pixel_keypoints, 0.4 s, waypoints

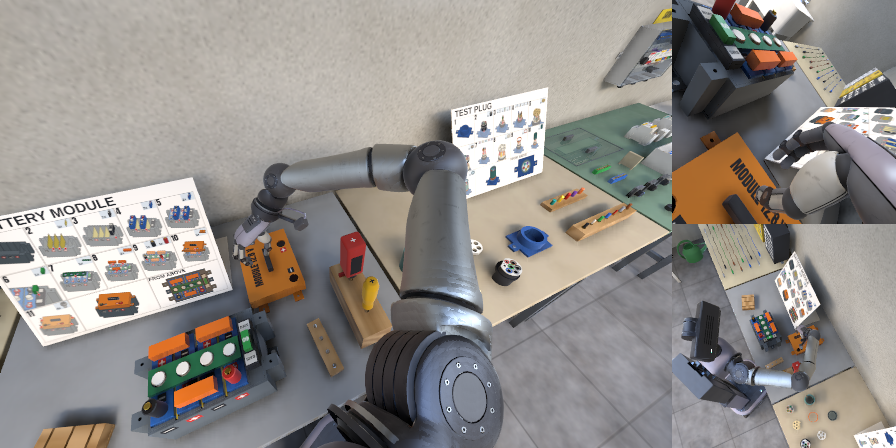R -186 76 627, 1 67 74, -85 40 -35, 30, tips 13 18 104, 20 61 105, 5 61 105, -9 34 55. Base. Head -48 49. Camera 643, 0 -66 -75

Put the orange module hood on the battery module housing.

R417492600438534584416545590t500500500i500500500m500500500r500500500 B500500500 E501500
